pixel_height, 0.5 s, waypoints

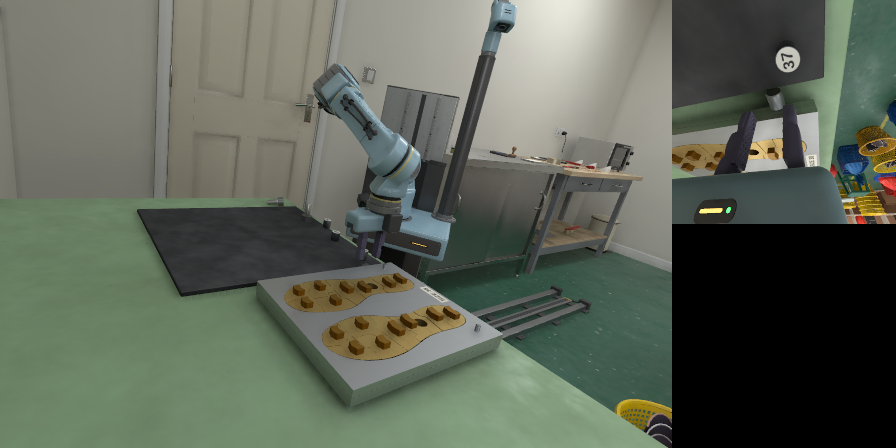R 132 287 744, 1 100 -1, 83 0 56, 33. Camera 336, 5 31 95, 99 -17 0

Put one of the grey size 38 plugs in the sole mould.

R371264019500500500500
